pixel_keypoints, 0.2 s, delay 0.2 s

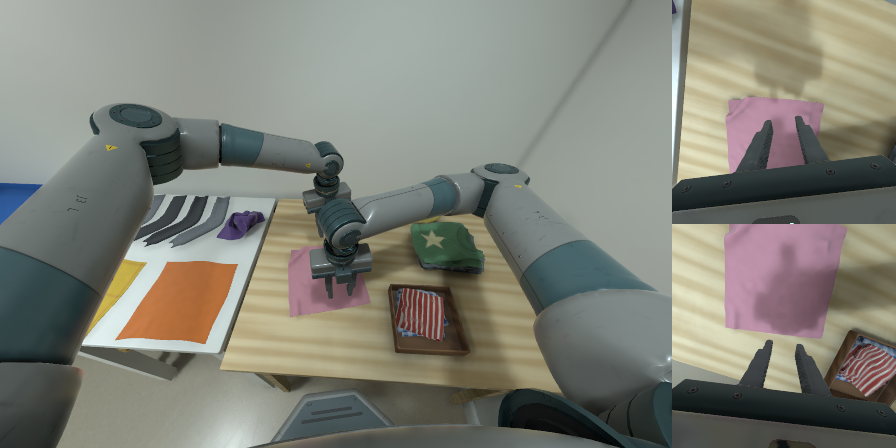R 10 176 587, 0 68 73, 99 -11 10, 40. L -25 22 731, 0 68 73, 93 -27 26, 40. Base. Camera 660, 0 -68 -73

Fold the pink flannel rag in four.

R499563495488603496510598496 L487468498498507494480511502 B500500500
